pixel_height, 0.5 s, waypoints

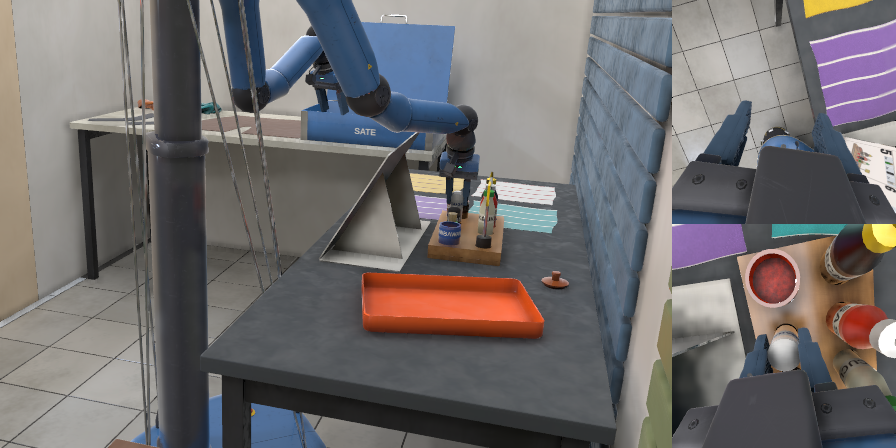R 334 467 1799, 8 96 28, 97 -1 -24, 31. L 6 293 2154, 23 94 26, 75 0 -66, 68. Base. Camera 568, 1 29 96, 100 -4 0

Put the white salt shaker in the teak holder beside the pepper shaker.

R456199096500500500494 L333107275 B500500500
